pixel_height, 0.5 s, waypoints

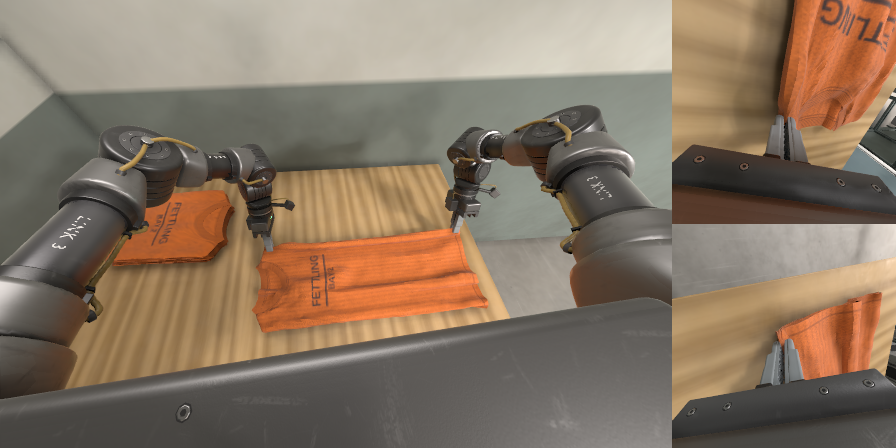R 402 656 423, 4 91 -41, 10 -41 -91, 4. L -213 656 353, 4 91 -41, 10 -41 -91, 3. Base. Head -8 56. Camera 708, 0 83 56, 100 0 0

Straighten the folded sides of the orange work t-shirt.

R449226030500500500496 L271243030500500500497 E501500
